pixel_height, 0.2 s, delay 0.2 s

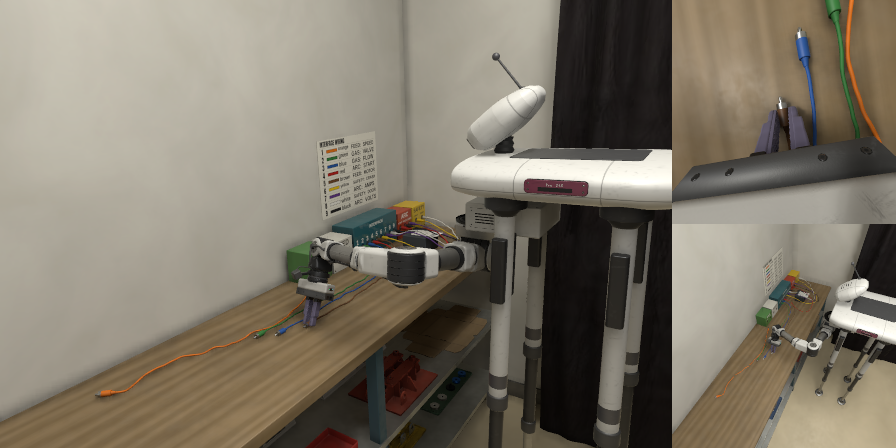R -125 653 1325, -25 91 -34, -81 0 59, 14. Base. Camera 668, -2 26 97, 100 7 0

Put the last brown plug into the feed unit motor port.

R308312040500502500486 B500500500
